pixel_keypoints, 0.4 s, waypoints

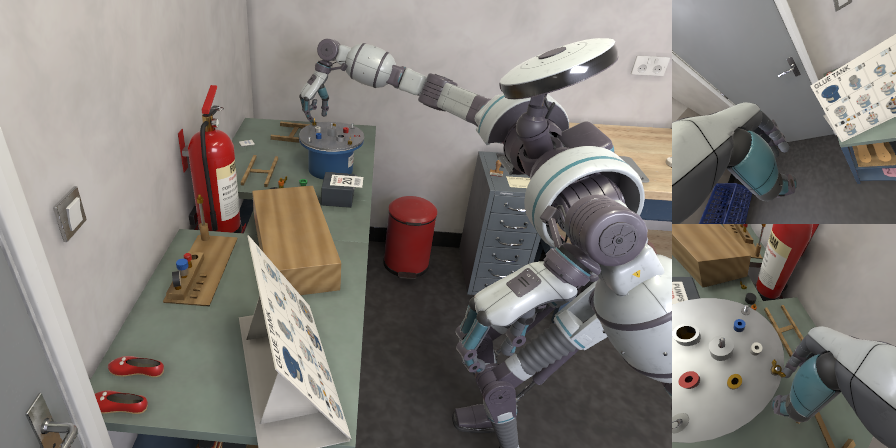R -72 -434 2109, 18 74 65, -85 44 -27, 19, tips 21 32 154, 22 89 155, 8 54 93. L 244 198 833, -3 83 56, 94 -16 29, 40, tips 21 -27 153, 30 -88 155, 6 -88 154. Base. Camera 1006, 3 -83 -56

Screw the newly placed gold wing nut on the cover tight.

R481298491489337491484342492t500499499i500495500m500500500 L669599500671678501636692499t500500500i500500500 B500500500
